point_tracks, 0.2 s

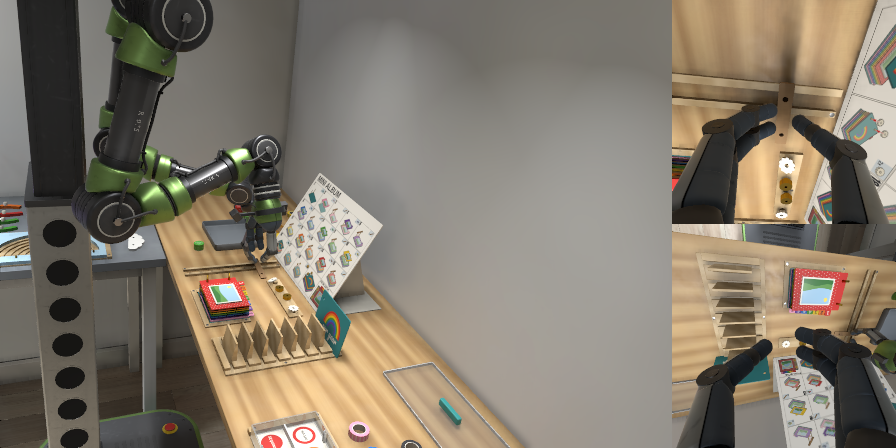R -177 63 1324, -21 78 59, -49 -60 63, 25, tips 0 -22 146, 12 20 147, -12 21 147. L -234 99 1714, -12 91 39, 90 -6 43, 16, tips 0 18 146, 12 -16 146, -12 -16 147. Base. Camera 1629, 12 -91 -39
0: (266.6, 208.9, 1.253)
1: (263.6, 255.9, 1.309)
2: (255.7, 243.7, 1.338)
3: (0.000, -0.022, 0.146)
4: (0.012, 0.020, 0.147)
5: (-0.012, 0.021, 0.147)
10: (260.4, 219.4, 1.668)
11: (263.4, 255.1, 1.722)
12: (251.9, 256.1, 1.707)
13: (0.000, 0.018, 0.146)
14: (0.012, -0.016, 0.146)
15: (-0.012, -0.016, 0.147)
base: (0.000, 0.000, 0.000)

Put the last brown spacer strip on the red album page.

0: (266.8, 209.0, 1.253)
1: (263.7, 255.9, 1.310)
2: (255.8, 243.8, 1.338)
4: (0.012, 0.021, 0.147)
10: (259.9, 224.2, 1.673)
11: (263.0, 259.6, 1.728)
12: (251.5, 260.7, 1.713)
13: (0.000, 0.018, 0.145)
14: (0.012, -0.015, 0.146)
15: (-0.012, -0.015, 0.147)
